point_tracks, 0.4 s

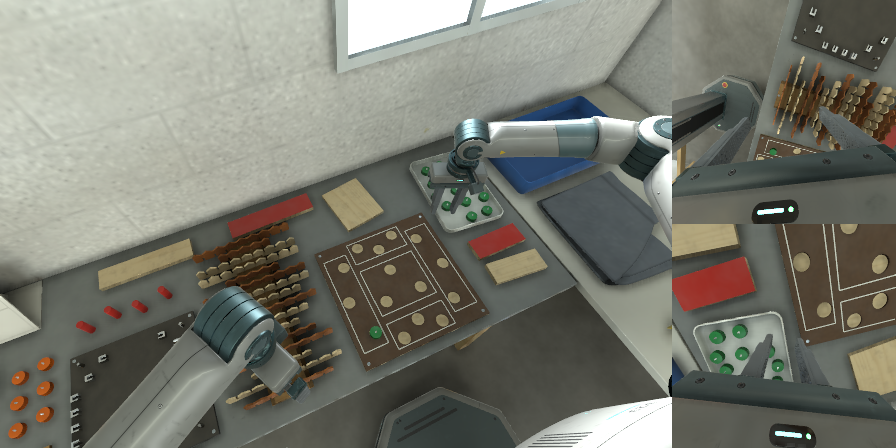R 299 -44 984, 2 54 84, -100 1 2, 42. L -109 254 626, 3 53 85, -76 -54 36, 128. Base. Camera 880, -3 -53 -85
0: (453.7, 179.8, 0.883)
1: (453.5, 207.2, 0.984)
2: (431.0, 207.4, 0.985)
10: (259.5, 351.1, 0.524)
11: (245.9, 338.5, 0.653)
12: (304.0, 396.1, 0.599)
base: (0.000, 0.000, 0.000)

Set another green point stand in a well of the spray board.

0: (459.6, 170.9, 0.919)
1: (459.2, 198.2, 1.020)
2: (437.4, 198.0, 1.022)
10: (259.6, 351.0, 0.524)
11: (246.0, 338.6, 0.653)
12: (304.1, 396.1, 0.599)
